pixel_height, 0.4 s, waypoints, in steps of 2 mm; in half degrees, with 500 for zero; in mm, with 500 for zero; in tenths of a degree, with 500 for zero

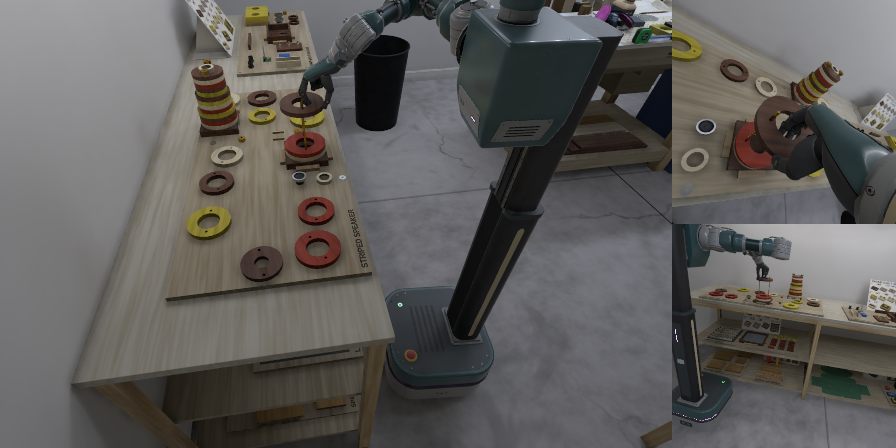R -62 518 1006, -3 100 -1, -97 -3 25, 30, tips 15 26 124, 24 71 126, 6 70 125, -10 43 56, -22 42 51. Base. Camera 1584, -1 71 70, 100 1 0

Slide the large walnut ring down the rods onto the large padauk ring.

R317128491500500500485t502522493i499490498m500488496r500500500l500500500 B500500500
